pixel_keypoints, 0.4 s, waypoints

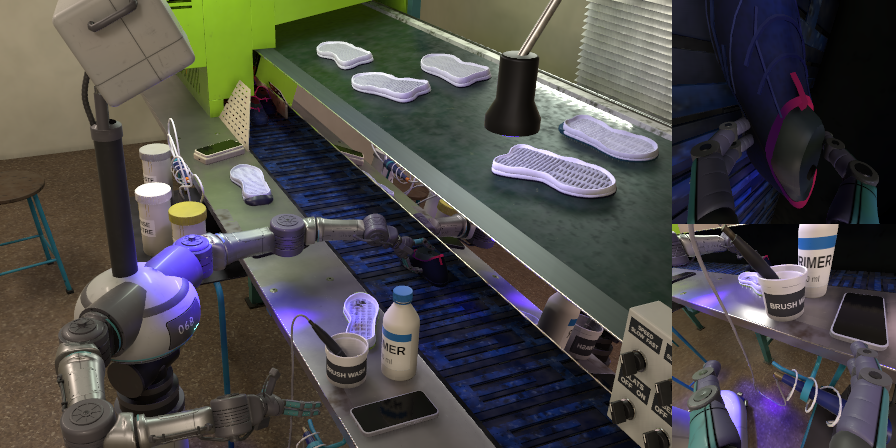R -78 314 1393, 55 1 84, 80 27 -53, 83, tips 0 -57 92, 8 56 93, -8 56 93. L 228 91 1976, 76 44 47, 53 -85 -6, 53, tips 0 34 96, 8 -32 97, -8 -29 97. Camera 1721, 1 -89 -45

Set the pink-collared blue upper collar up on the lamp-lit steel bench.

Rt500499500i500500500m500500500 L553521500592537500581565500t500471494i500523496m500521496
